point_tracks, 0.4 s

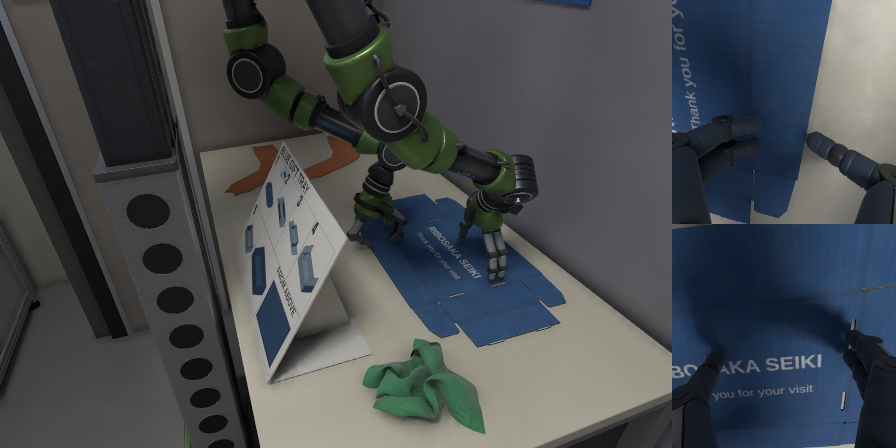R 321 72 989, 4 85 53, 30 50 -81, 124, tips 0 -72 145, 12 70 146, -12 70 146. L 108 46 1060, 20 80 57, -93 34 -14, 41, tips 0 30 130, 12 -29 131, -12 -29 131. Base. Camera 625, -4 -85 -53
0: (484.1, 209.1, 0.926)
1: (459.5, 238.2, 1.048)
2: (495.9, 273.7, 0.931)
3: (0.000, -0.072, 0.145)
4: (0.012, 0.070, 0.146)
5: (-0.012, 0.070, 0.146)
10: (371.8, 201.3, 0.992)
11: (368.0, 246.5, 1.055)
12: (391.1, 237.8, 1.064)
13: (0.000, 0.030, 0.130)
14: (0.012, -0.029, 0.131)
15: (-0.012, -0.029, 0.131)
base: (0.000, 0.000, 0.000)

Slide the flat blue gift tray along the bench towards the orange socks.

0: (483.4, 214.1, 0.932)
1: (459.0, 242.4, 1.055)
2: (495.2, 278.3, 0.937)
10: (371.8, 201.3, 0.992)
11: (368.0, 246.5, 1.055)
12: (391.0, 237.9, 1.064)
13: (0.000, 0.029, 0.130)
